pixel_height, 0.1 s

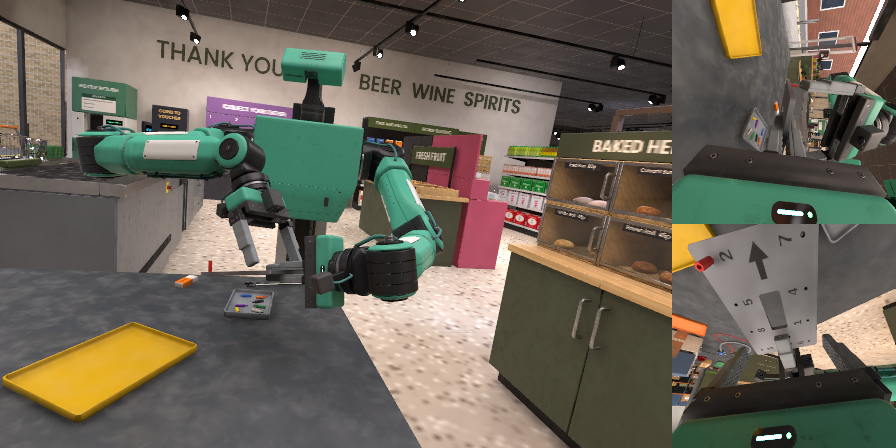R -83 189 639, 44 77 -46, 51 20 83, 110. L -80 212 632, -86 26 44, -12 -94 31, 6. Camera 343, 2 18 98, 99 -11 0

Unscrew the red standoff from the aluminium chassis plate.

R272247170516526487500 L274271132500500501494
